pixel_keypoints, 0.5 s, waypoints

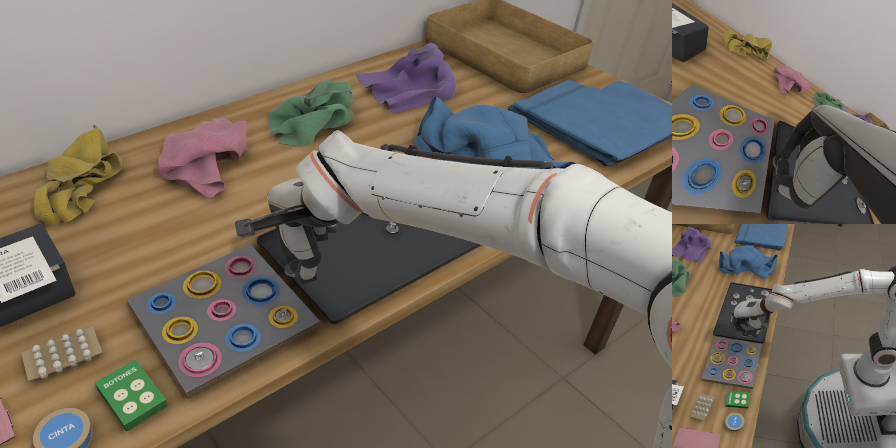R -59 65 972, 0 76 66, -34 -62 71, 0, tips 24 53 154, 26 76 156, 9 63 92, -14 60 82, -31 59 74. Camera 1529, 2 -76 -65

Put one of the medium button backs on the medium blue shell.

R406539436416640439409623442t500502499i501498498m500499501r499500500l501500500
